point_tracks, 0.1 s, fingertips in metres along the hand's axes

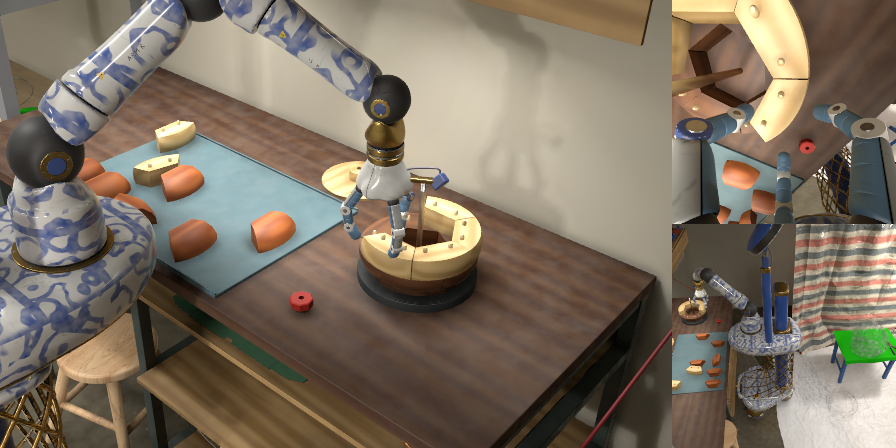R 80 18 1412, 1 83 56, -66 43 -62, 76, tips 0 -46 147, 39 23 147, -40 23 146. Base. Camera 918, 1 -84 -54
0: (383.8, 172.6, 1.345)
1: (399.5, 221.7, 1.442)
2: (364.0, 246.3, 1.383)
3 thumb: (0.000, -0.046, 0.147)
4 index: (0.039, 0.023, 0.147)
5 middle: (-0.040, 0.023, 0.146)
base: (0.000, 0.000, 0.000)

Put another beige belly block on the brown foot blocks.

0: (364.6, 159.7, 1.359)
1: (380.9, 209.0, 1.457)
2: (345.9, 233.4, 1.396)
4 index: (0.039, 0.023, 0.146)
5 middle: (-0.040, 0.022, 0.146)
